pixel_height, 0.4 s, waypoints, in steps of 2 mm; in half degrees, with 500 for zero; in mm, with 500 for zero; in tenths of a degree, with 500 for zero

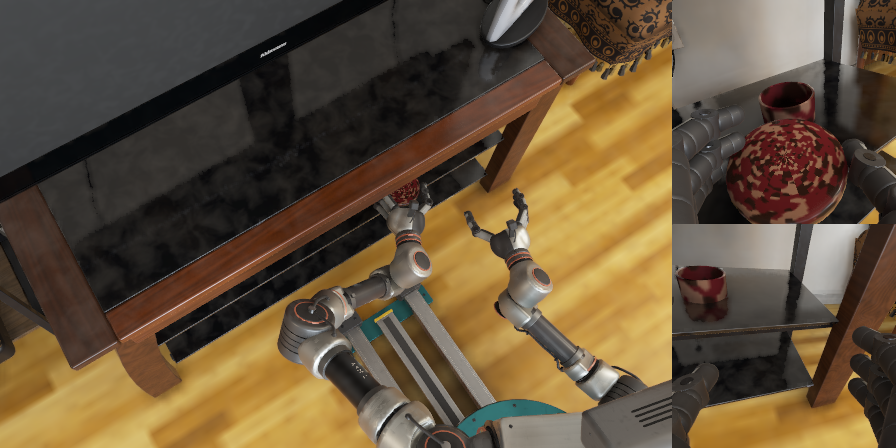R 389 1516 640, -22 28 94, 94 -20 28, 106, tips 0 -63 145, 23 61 147, 0 61 147, -23 61 146. L 163 1510 696, -4 21 98, 98 20 0, 77, tips 0 56 144, 23 -39 146, 0 -39 146, -23 -51 146. Base. Camera 1891, 0 93 37, 100 0 0

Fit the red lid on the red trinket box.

R493207187500500500501t500499500i500500500m500500500r500500500 L399152191499500500484t500493501i500500500m500500500r500511500 B500500500
